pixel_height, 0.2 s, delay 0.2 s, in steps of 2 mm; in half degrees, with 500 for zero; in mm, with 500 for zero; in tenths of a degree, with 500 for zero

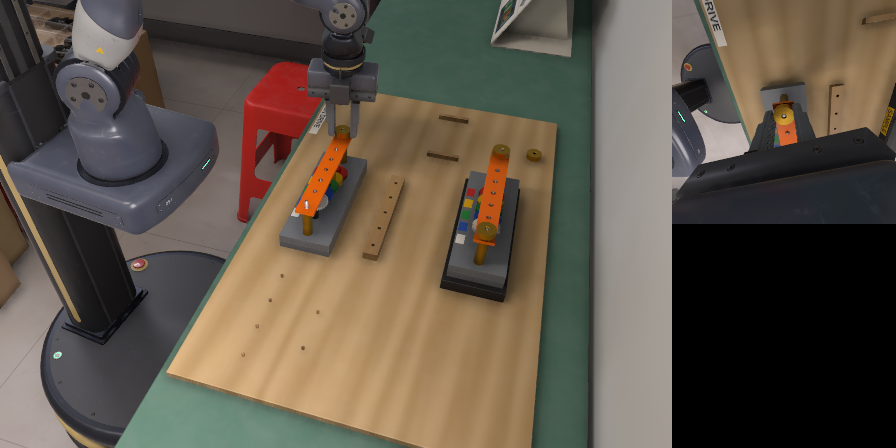R 14 610 862, 0 100 1, 99 0 -15, 27. Base. Camera 1521, 0 70 72, 100 0 0

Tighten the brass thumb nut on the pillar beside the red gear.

R342127456500604500473
